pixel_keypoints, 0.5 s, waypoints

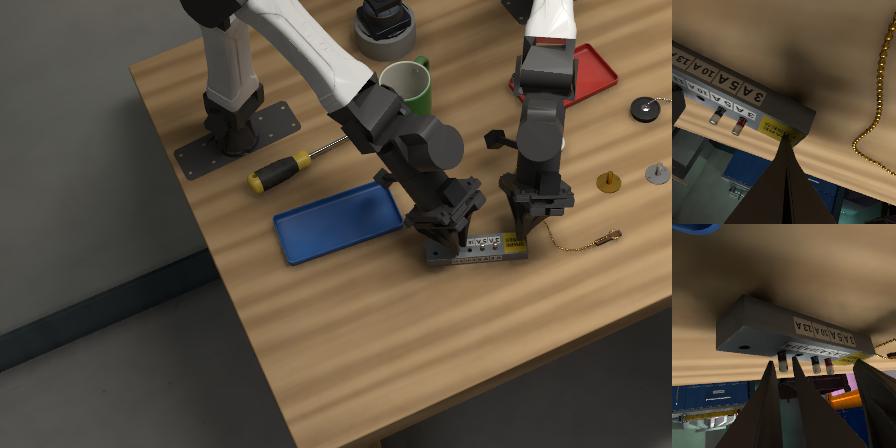R 169 30 1581, 60 72 35, 63 -69 36, 14. L 260 12 1584, -4 94 33, 98 -3 19, 0. Camera 1388, -11 -54 -83

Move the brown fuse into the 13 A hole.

R565419487612526482626500482 L689389500688511500675512500
